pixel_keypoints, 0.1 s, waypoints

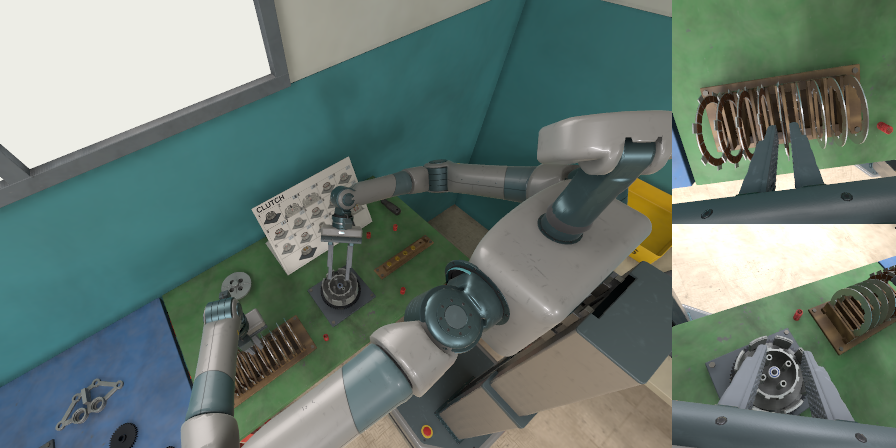R 9 170 1026, -6 97 21, -100 -6 -2, 46. L -238 363 915, 7 60 80, 82 -49 29, 16. Base. Camera 1065, -8 -60 -80

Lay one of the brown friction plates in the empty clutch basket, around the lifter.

R502518455511565492490573457 L407665507425677507415688507 B501500500
